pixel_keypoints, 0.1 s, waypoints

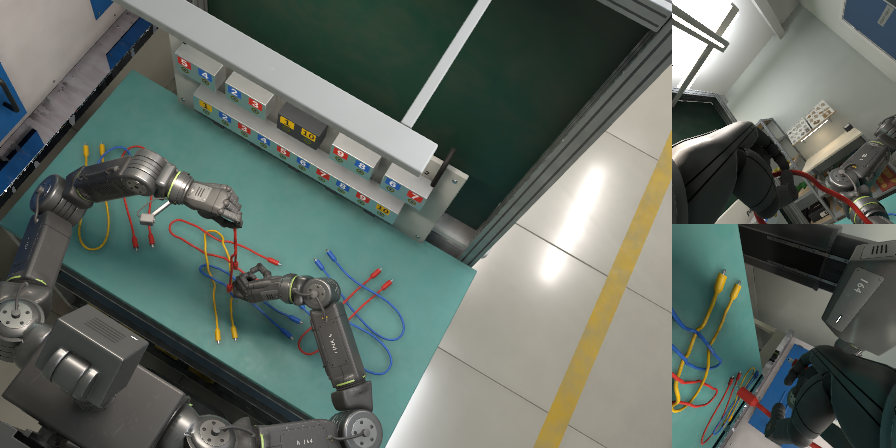R -206 109 1591, -58 -57 58, -79 57 -23, 14, tips 14 21 91, 14 58 91, 5 36 63, -9 34 55, -18 33 50. L -190 5 1377, 59 54 60, -74 4 68, 0, tips 15 -31 91, 16 -44 93, 5 -38 53, -9 -36 47, -18 -35 43. Base. Camera 1710, 13 -37 -92

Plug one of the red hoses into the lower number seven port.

R431611510410554510397567510t500500500i500500500m500499500r500499501l500500500 L359450499398503499405502500t502484490i504516487m500500500r500500500l500500500 B500500500
